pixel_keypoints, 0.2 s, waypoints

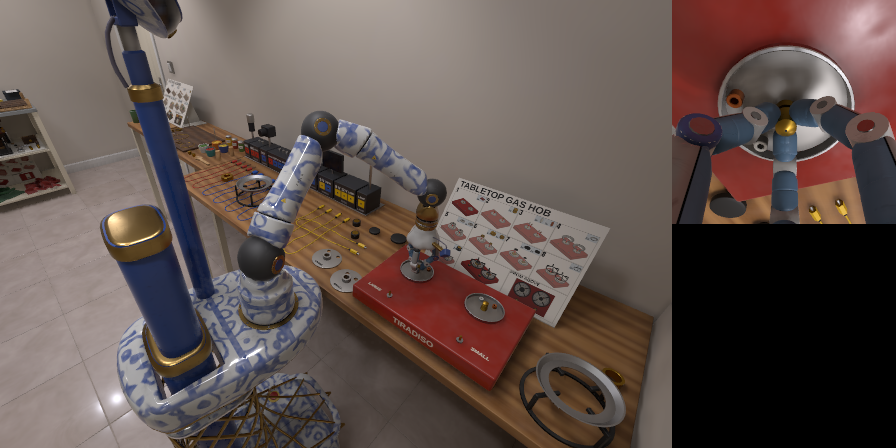R 249 127 980, 0 83 56, -100 -4 6, 9, tips 0 -11 146, 13 6 146, -10 7 146. Base. Camera 731, 1 -83 -56

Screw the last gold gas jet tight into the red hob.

R586512498584560498578559498t500500499i499500500m501500500 B500500500
